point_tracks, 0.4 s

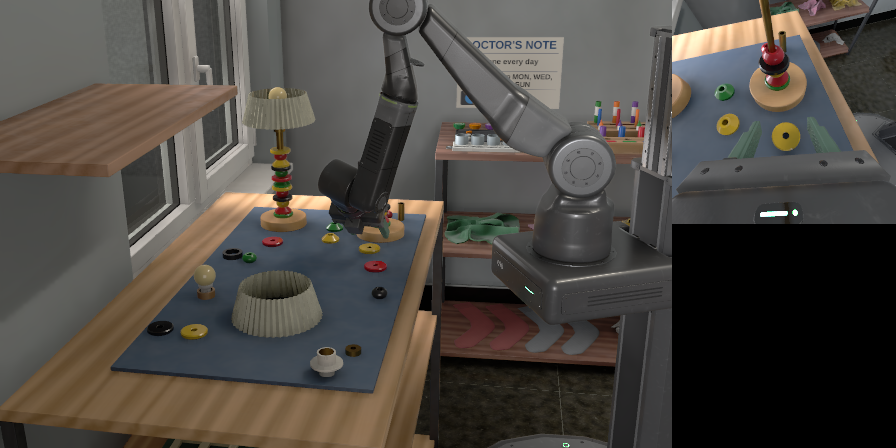R 72 14 1834, 27 43 86, 93 10 -35, 66. Base. Camera 699, -2 -94 -34
0: (354.1, 205.1, 1.731)
1: (349.7, 227.6, 1.849)
2: (386.6, 231.6, 1.819)
base: (0.000, 0.000, 0.000)

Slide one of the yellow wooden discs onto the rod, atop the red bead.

0: (354.0, 209.1, 1.733)
1: (349.9, 231.3, 1.851)
2: (386.7, 235.5, 1.821)
